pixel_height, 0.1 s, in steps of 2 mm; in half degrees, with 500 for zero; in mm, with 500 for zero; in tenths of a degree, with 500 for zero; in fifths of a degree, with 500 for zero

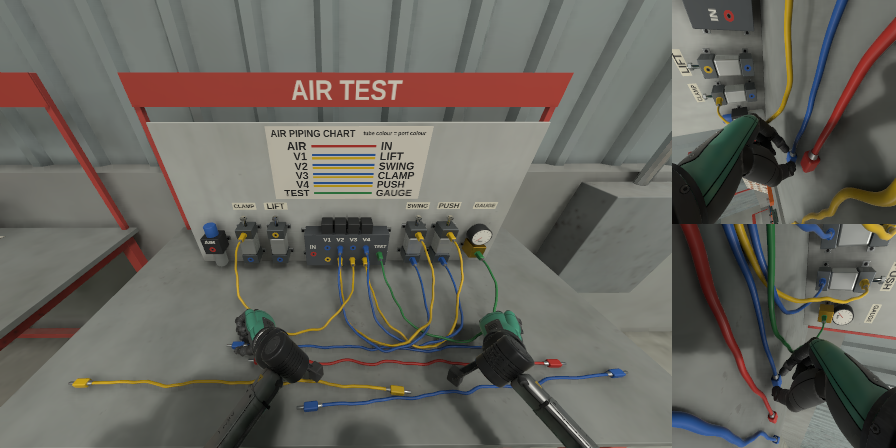R 416 526 290, 77 64 0, 0 1 100, 8, tips 15 30 125, 16 63 125, 6 43 74, -10 40 66, -21 39 59. L -224 526 294, -77 64 -1, 2 0 -100, 6, tips 15 -32 125, 16 -62 126, 6 -44 74, -10 -40 66, -21 -39 59. Base. Head 0 30. Camera 1395, 0 54 84, 100 0 0

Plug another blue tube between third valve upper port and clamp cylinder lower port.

R510344431500500500494t500505500i500496500m500500500r500500500l500500500 L241343431500500500494t500495500i501506500m500500500r500500499l501500500 E501500
